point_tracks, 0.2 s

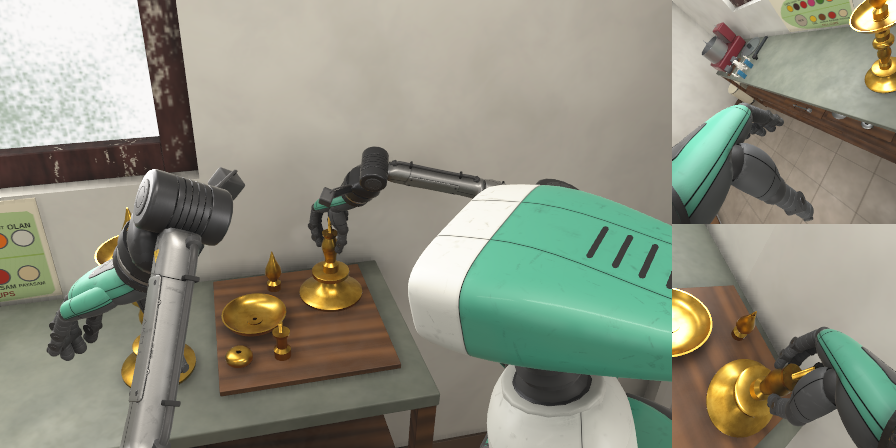R -12 39 1235, 1 87 50, -70 -35 63, 31, tips 14 23 124, 24 69 125, 6 70 125, -10 40 66, -22 39 59. L -216 132 639, 1 87 50, 94 17 -31, 96, tips 15 12 123, 21 -106 124, 4 -106 125, -13 -107 122, -28 -104 102. Base. Camera 1568, -1 -87 -50
0: (327.9, 189.7, 1.175)
1: (337.8, 246.9, 1.219)
2: (320.6, 237.7, 1.251)
3: (0.014, 0.023, 0.124)
4: (0.024, 0.069, 0.125)
5: (0.006, 0.070, 0.125)
6: (-0.010, 0.040, 0.066)
7: (-0.022, 0.039, 0.059)
10: (107.9, 252.0, 0.579)
11: (177.0, 361.0, 0.621)
12: (85.5, 335.7, 0.656)
13: (0.015, 0.012, 0.123)
14: (0.021, -0.106, 0.124)
15: (0.004, -0.106, 0.125)
16: (-0.013, -0.107, 0.122)
17: (-0.028, -0.104, 0.102)
base: (0.000, 0.000, 0.000)

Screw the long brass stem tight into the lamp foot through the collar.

0: (327.7, 189.4, 1.175)
1: (334.8, 245.3, 1.224)
2: (323.3, 238.7, 1.246)
3: (0.015, 0.029, 0.123)
4: (0.023, 0.067, 0.125)
5: (0.006, 0.067, 0.124)
10: (108.0, 251.9, 0.579)
11: (177.1, 361.0, 0.621)
12: (85.6, 335.7, 0.656)
